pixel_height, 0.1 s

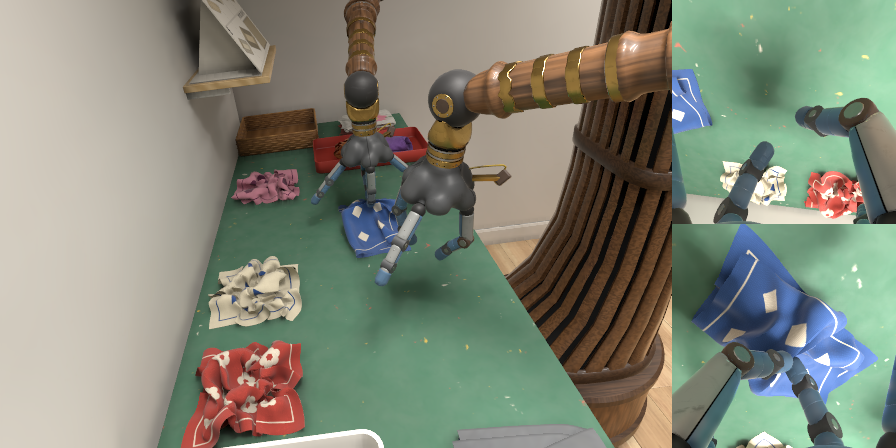R 30 564 1029, 0 100 0, 9 0 -100, 0, tips 0 -1 172, 143 0 161, 0 13 181, -143 0 161. L 119 485 687, -13 98 11, 75 17 -64, 40, tips 0 30 179, 146 0 158, 0 -30 179, -146 0 158. Base. Camera 644, -5 52 85, 99 10 0

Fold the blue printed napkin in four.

R369196081t500508495i492500506m500467476r508500506 L425243159500500500501t500500500i500500500m500500500r500500500 B500500500
